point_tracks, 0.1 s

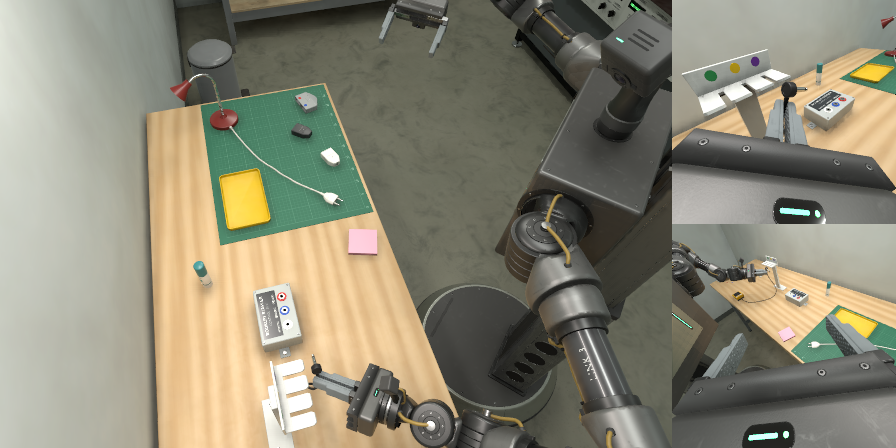R 164 -414 1030, -38 91 -16, -92 -35 20, 110. L -27 287 823, -91 -22 34, 41 -50 76, 4. Camera 1013, 0 -57 -82
0: (424.3, -0.3, 1.049)
1: (433.3, 50.8, 1.017)
2: (379.7, 35.6, 1.043)
10: (382.2, 402.7, 0.782)
11: (323.2, 374.1, 0.832)
12: (317.4, 384.3, 0.813)

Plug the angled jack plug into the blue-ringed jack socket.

0: (424.5, -0.4, 1.048)
1: (433.4, 50.7, 1.016)
2: (379.9, 35.6, 1.042)
10: (370.2, 380.7, 0.800)
11: (314.1, 359.4, 0.859)
12: (309.0, 365.0, 0.842)
